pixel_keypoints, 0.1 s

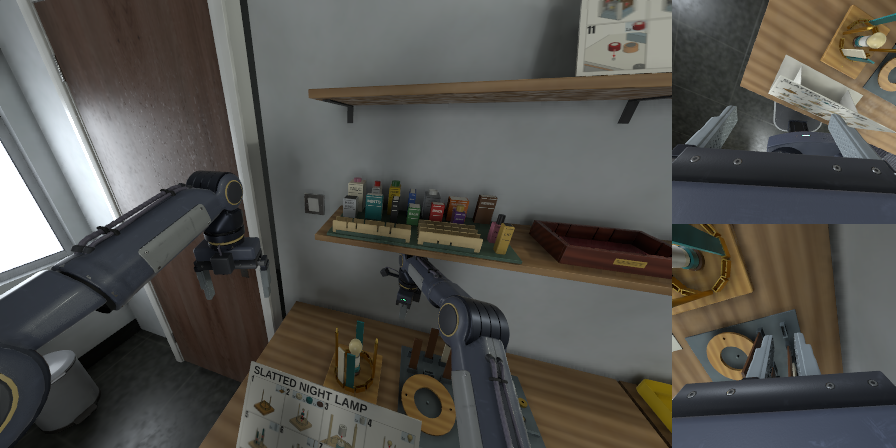R 245 321 814, -1 91 41, 47 -36 81, 24. L -210 146 484, 0 91 41, 100 -2 5, 110. Base. Camera 1593, 0 -91 -41

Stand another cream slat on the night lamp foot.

R586590505580635504582623505 L391526500433597500372600500 B500500500
